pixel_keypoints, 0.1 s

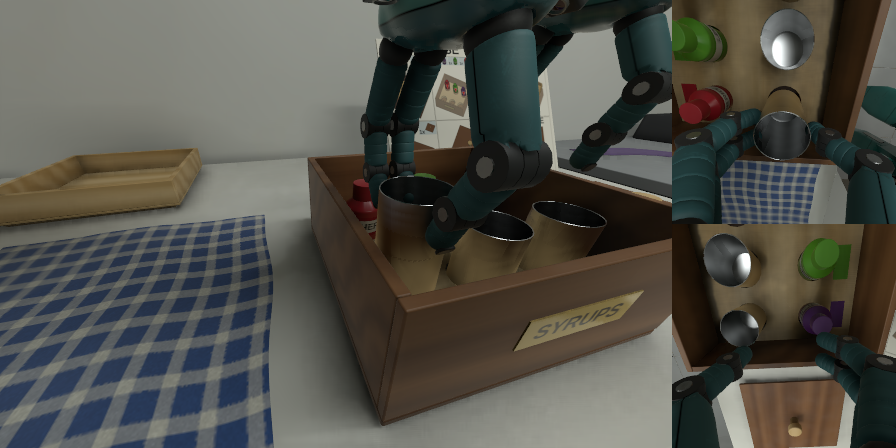R 201 -81 236, -1 87 50, -26 -49 83, 63, tips 0 -41 146, 12 40 147, -12 39 146. L 54 -13 162, 1 85 52, 26 50 -83, 43, tips 0 30 145, 12 -30 147, -12 -30 147. Base. Head 0 30. Camera 987, 0 -87 -50

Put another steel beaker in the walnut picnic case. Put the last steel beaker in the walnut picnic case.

R773131500753391491665363507t500500500i500500500m500500500 L622126531598508565560459483t500489497i500510498m500509498
